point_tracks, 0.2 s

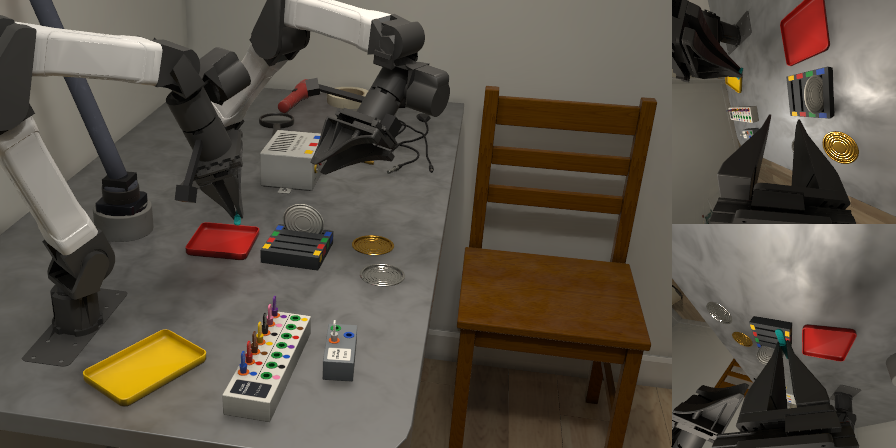R -152 -19 1269, 33 72 61, -95 26 20, 8. L -24 -101 1374, -49 86 -15, 43 39 81, 33. Camera 656, 2 -90 -43
0: (201.5, 149.8, 1.195)
1: (243.7, 208.3, 1.266)
2: (226.4, 213.2, 1.272)
10: (356.3, 101.1, 1.392)
11: (327.7, 169.0, 1.396)
12: (313.4, 154.5, 1.352)

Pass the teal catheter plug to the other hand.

0: (205.2, 147.2, 1.201)
1: (244.7, 204.3, 1.276)
2: (232.6, 208.9, 1.278)
10: (355.1, 104.9, 1.385)
11: (324.2, 172.1, 1.385)
12: (310.5, 156.9, 1.344)
